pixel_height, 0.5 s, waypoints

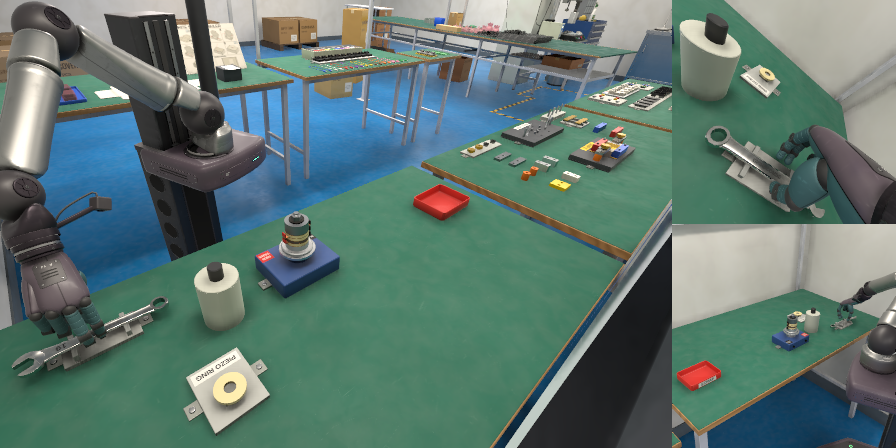R -395 496 376, 0 100 0, 65 0 -76, 32, tips 15 24 125, 24 70 126, 6 70 125, -10 40 66, -22 39 60. Base. Camera 542, 2 58 82, 100 -4 0

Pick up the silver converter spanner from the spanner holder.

R093331029500500500501t500500500i500500500m500501500r500500501l500500500
